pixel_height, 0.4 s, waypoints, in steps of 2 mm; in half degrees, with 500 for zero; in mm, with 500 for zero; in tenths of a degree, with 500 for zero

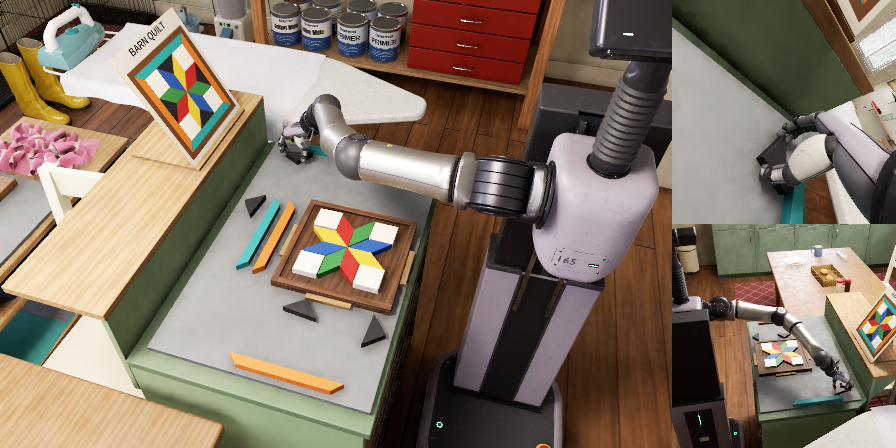R -110 965 1202, 0 100 0, -83 0 56, 43, tips 13 12 105, 20 67 105, 5 68 105, -8 34 54. Base. Camera 1846, 0 71 70, 100 0 0

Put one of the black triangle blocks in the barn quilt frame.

R293148451500498500482t500511498i499493499m500491498r500500497 B500500500
